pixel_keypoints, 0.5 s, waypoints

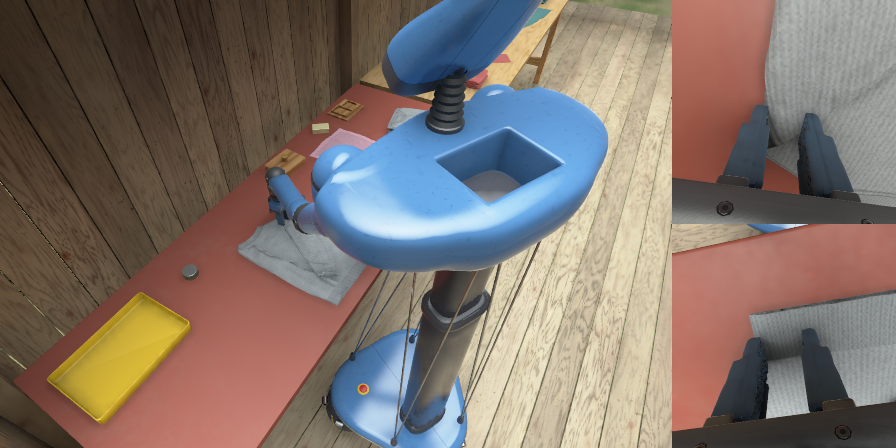R 101 112 1588, 4 69 72, -54 62 -57, 29. L -211 -18 1730, 3 69 73, -41 67 -62, 27. Base. Camera 2055, -3 -69 -73

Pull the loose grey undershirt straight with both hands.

R527512502 L443460501444499501450487501 B500500500
